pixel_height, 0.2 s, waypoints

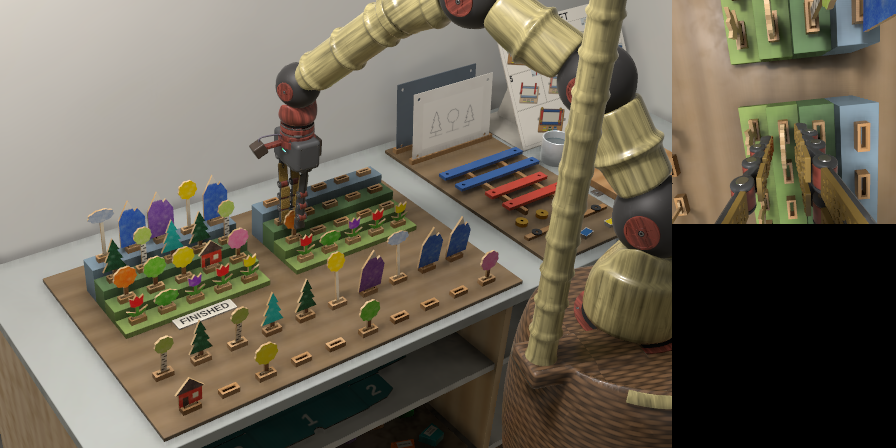R -39 1054 1645, -1 100 -1, -53 0 85, 23. Base. Camera 1155, 2 55 84, 100 -4 0

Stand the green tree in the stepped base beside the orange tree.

R294208115500499500507 B500500500
